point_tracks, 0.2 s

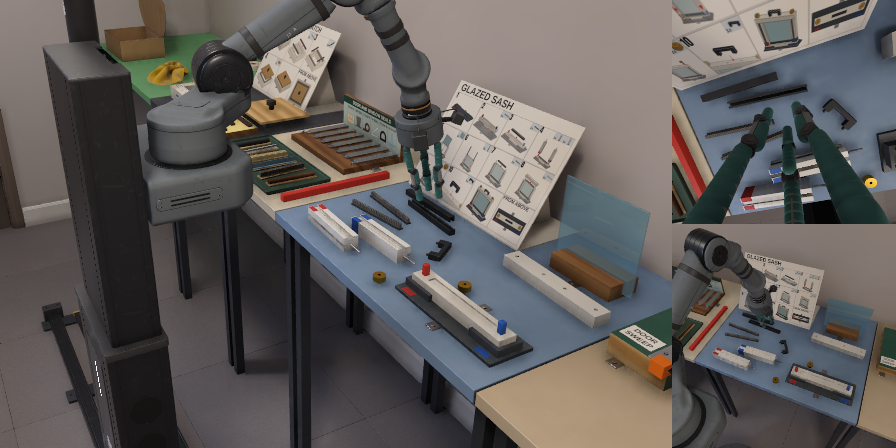R 212 -76 1628, 20 81 55, 82 18 -55, 35. Base. Camera 769, 1 -89 -45
0: (420.9, 143.9, 1.562)
1: (417.2, 187.8, 1.643)
2: (438.5, 191.4, 1.613)
base: (0.000, 0.000, 0.000)

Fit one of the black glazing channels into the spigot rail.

0: (417.9, 143.8, 1.594)
1: (413.3, 186.7, 1.675)
2: (434.1, 190.7, 1.646)
